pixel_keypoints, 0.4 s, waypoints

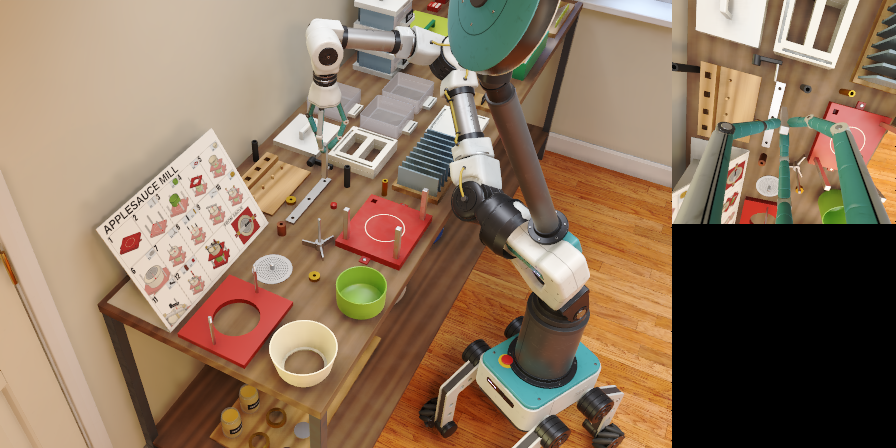R -30 -206 1921, -1 72 69, 72 49 -49, 12, tips 0 -12 200, 11 6 199, -10 7 200. Base. Camera 2119, 0 -73 -69

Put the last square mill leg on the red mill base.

R529349487525402486530407489t500505498i492495497m508497497 B500500500
